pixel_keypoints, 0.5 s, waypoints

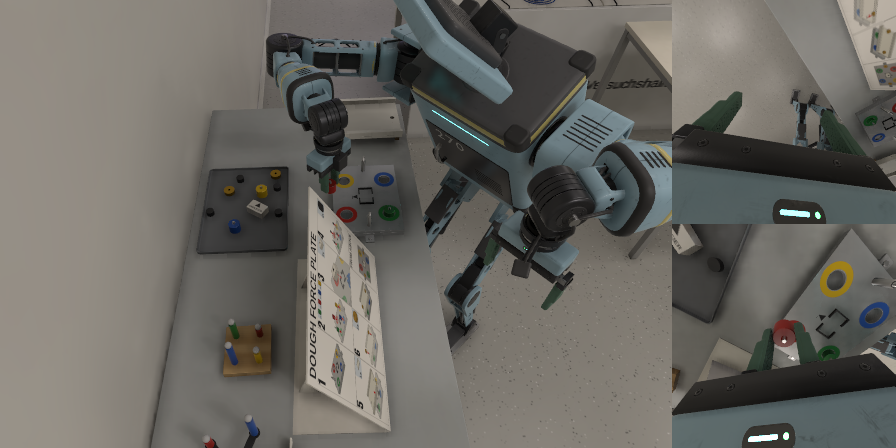R -16 -103 1236, 1 63 77, 63 -60 49, 29. L 316 96 848, 1 63 77, -66 -58 48, 110. Base. Camera 1006, -1 -63 -77

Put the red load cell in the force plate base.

R510416516508470521512463509 L701518500650547500712618500 B500500500
